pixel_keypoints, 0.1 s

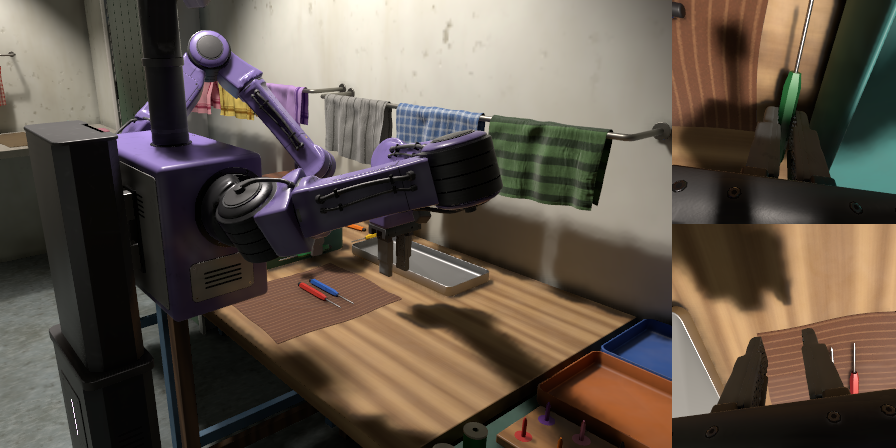R 115 83 1144, 1 95 32, -79 21 -58, 34. L -53 58 1390, -3 93 37, -61 -31 73, 13. Base. Camera 536, -1 -95 -32

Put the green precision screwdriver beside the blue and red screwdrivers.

R558475500 L480455487476524485482529488 B500500500
